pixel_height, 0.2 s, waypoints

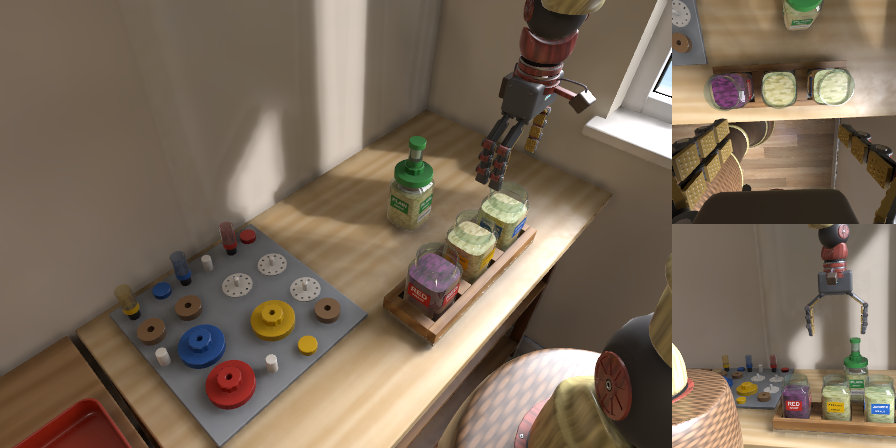R 308 539 699, 0 100 0, 70 0 71, 132. Base. Camera 854, -1 70 72, 100 1 0

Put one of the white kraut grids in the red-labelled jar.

R506176292500500500500 B500500500
